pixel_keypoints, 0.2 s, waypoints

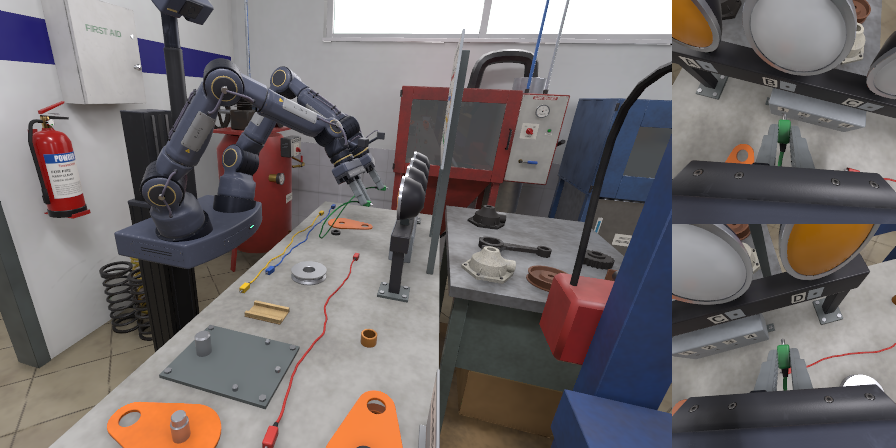R 84 -73 1014, 48 88 6, -45 30 -84, 15. L 154 -137 1192, 53 81 24, -11 35 -93, 15. Base. Camera 490, 4 -93 -36

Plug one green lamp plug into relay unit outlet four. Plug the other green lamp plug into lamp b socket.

R511412535531462534529464546 L527397512544442513545440501 B500500500
